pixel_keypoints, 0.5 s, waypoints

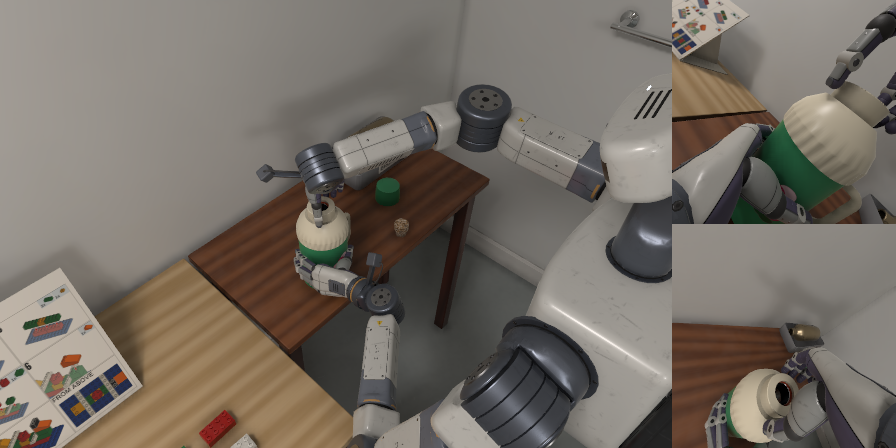R -35 -36 1128, 3 70 72, 3 -72 69, 71, tips 15 4 124, 21 89 126, 4 90 126, -13 89 122, -28 91 109. L -26 66 1226, -12 -51 85, 99 -9 9, 96, tips 18 13 123, 22 -109 122, 5 -108 125, -11 -107 121, -28 -102 104. Base. Camera 1010, -3 -70 -72

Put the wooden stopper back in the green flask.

R500376491504463494498424490t500500500i500500500m500499499r500500500l500500500 L494588501510538501464545501t496458501i499535505m500524501r501514503l500500500 B500500500
